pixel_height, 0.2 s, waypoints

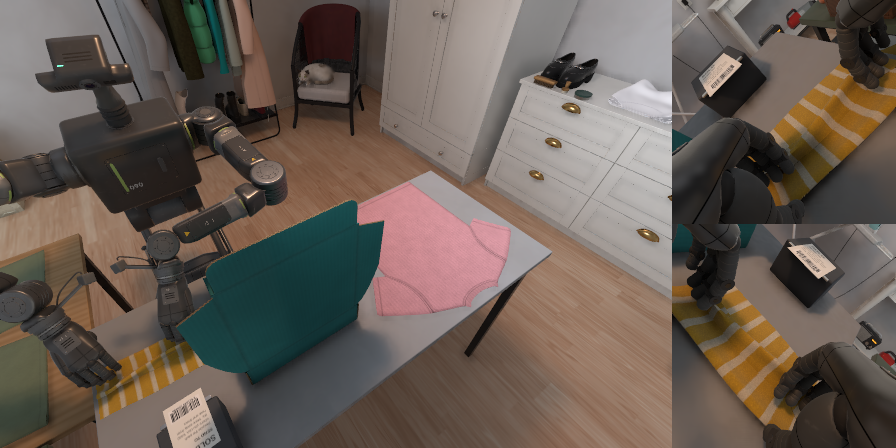R -537 752 300, 6 100 2, 78 -3 -63, 26, tips 15 26 124, 21 67 125, 4 67 125, -13 68 122, -28 70 109. L -404 751 384, -4 100 -5, -29 3 96, 26, tips 15 -27 124, 21 -67 125, 4 -67 125, -12 -68 122, -28 -70 109. Base. Camera 782, -1 71 71, 100 1 0

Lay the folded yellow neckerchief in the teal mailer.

R110362026500500500501t500500500i500500500m500500500r500501500l500500500 L179328027500500500501t500500500i500500500m500499499r500500500l500500500
